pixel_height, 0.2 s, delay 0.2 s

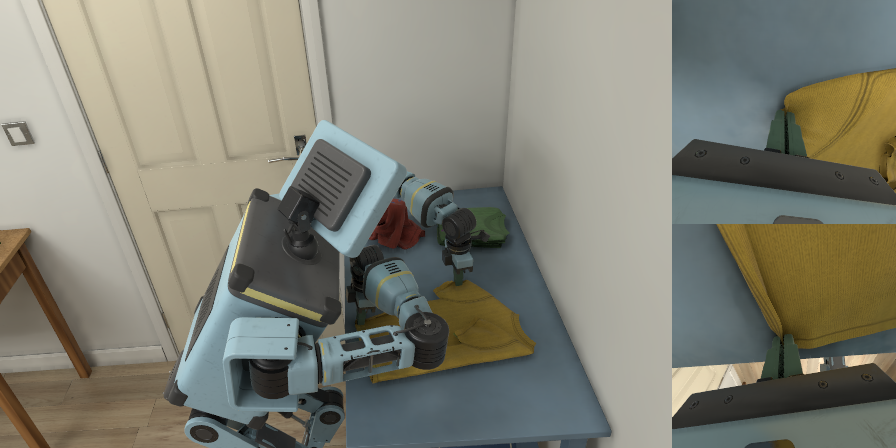R -55 1141 1156, -16 99 -3, 16 0 -99, 3. L 240 1142 1287, 0 100 0, 15 0 -99, 2. Base. Camera 1157, -6 57 82, 99 11 0

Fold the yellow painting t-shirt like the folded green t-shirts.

R360318022502500500503 L458277032501500500498 B500500500
